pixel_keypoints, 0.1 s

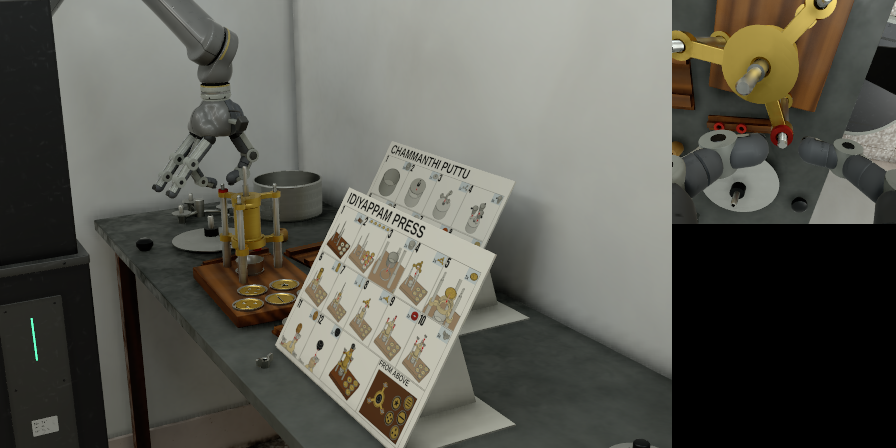R -232 -81 1875, 3 96 29, -81 19 -55, 23, tips 0 -24 158, 30 124 157, 0 22 160, -30 125 157. Base. Camera 1437, -3 -96 -29

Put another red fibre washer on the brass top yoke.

R382332497393417497378421498t500500500i500500500m500500500r500500500 B500500500
